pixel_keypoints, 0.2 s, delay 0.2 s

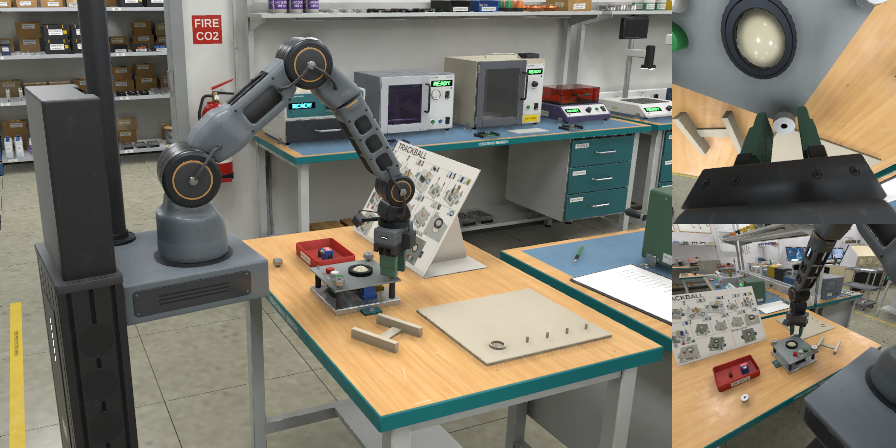R 129 99 1611, 0 95 30, 50 -27 83, 32. Base. Camera 666, 0 -95 -30

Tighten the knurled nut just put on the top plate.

R557489500560570499550559501 B500500500
